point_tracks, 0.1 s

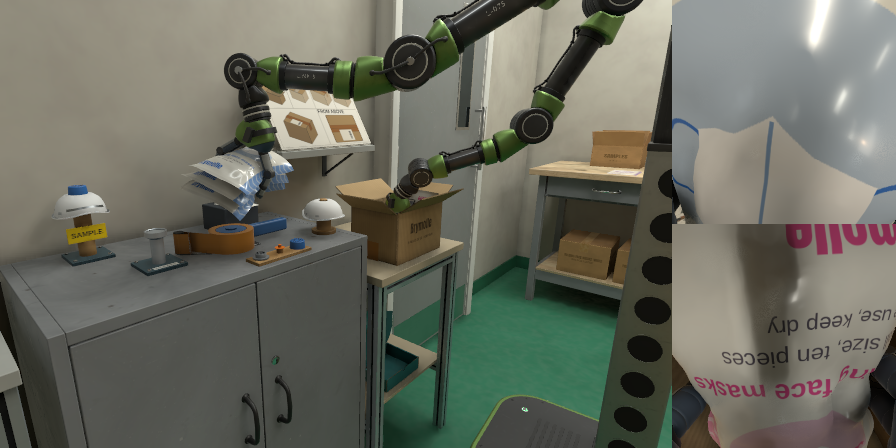R 194 47 1368, -10 99 12, 73 15 -67, 85, tips 0 -52 145, 12 50 146, -12 50 146. L -223 -101 944, -40 84 37, 86 48 -16, 96, tips 0 57 145, 12 -55 146, -12 -56 146. Base. Camera 436, -1 -97 -25
0: (396.9, 201.4, 1.354)
1: (380.1, 234.3, 1.403)
2: (405.8, 239.8, 1.332)
3: (0.000, -0.052, 0.145)
4: (0.012, 0.050, 0.146)
5: (-0.012, 0.050, 0.146)
10: (255.9, 131.8, 0.900)
11: (259.4, 191.2, 0.935)
12: (218.3, 167.8, 0.953)
13: (0.000, 0.057, 0.145)
14: (0.012, -0.055, 0.146)
15: (-0.012, -0.056, 0.146)
base: (0.000, 0.000, 0.000)

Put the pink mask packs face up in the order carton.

0: (396.1, 204.7, 1.359)
1: (379.6, 237.4, 1.408)
2: (405.0, 242.9, 1.338)
3: (0.000, -0.053, 0.146)
4: (0.012, 0.051, 0.147)
5: (-0.012, 0.052, 0.147)
10: (255.6, 130.7, 0.906)
11: (255.2, 188.9, 0.932)
12: (225.4, 168.8, 0.970)
13: (0.000, 0.053, 0.145)
14: (0.012, -0.052, 0.147)
15: (-0.012, -0.052, 0.147)
